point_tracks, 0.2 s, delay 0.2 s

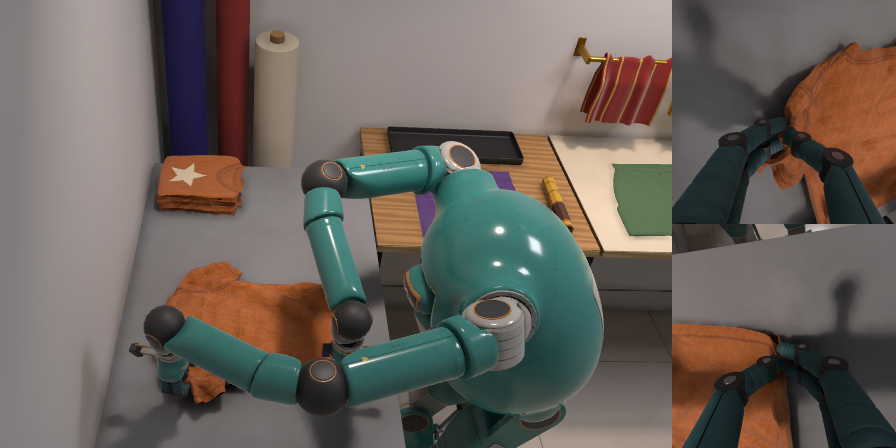R 9 316 1562, -9 60 80, 6 80 -60, 0, tips 0 -5 146, 12 1 145, -12 3 146. L -307 314 1496, -4 59 81, 21 -79 58, 0, tips 0 5 146, 12 -4 147, -12 -4 147. Base. Camera 1290, 9 -76 -65
0: (345.0, 348.3, 1.466)
1: (339.0, 370.8, 1.568)
2: (339.5, 379.7, 1.556)
3: (0.000, -0.005, 0.146)
4: (0.012, 0.001, 0.145)
5: (-0.012, 0.003, 0.146)
10: (172.6, 354.3, 1.399)
11: (182.3, 376.6, 1.502)
12: (178.9, 385.7, 1.490)
13: (0.000, 0.005, 0.146)
14: (0.012, -0.004, 0.147)
15: (-0.012, -0.004, 0.147)
base: (0.000, 0.000, 0.000)

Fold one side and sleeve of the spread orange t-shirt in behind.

0: (344.3, 328.0, 1.479)
1: (338.9, 357.9, 1.573)
2: (339.5, 366.1, 1.559)
3: (0.000, 0.027, 0.124)
4: (0.012, -0.020, 0.133)
5: (-0.012, -0.020, 0.132)
10: (176.5, 327.6, 1.411)
11: (182.6, 354.8, 1.510)
12: (180.2, 363.6, 1.497)
13: (0.000, -0.028, 0.123)
14: (0.012, 0.022, 0.131)
15: (-0.012, 0.022, 0.132)
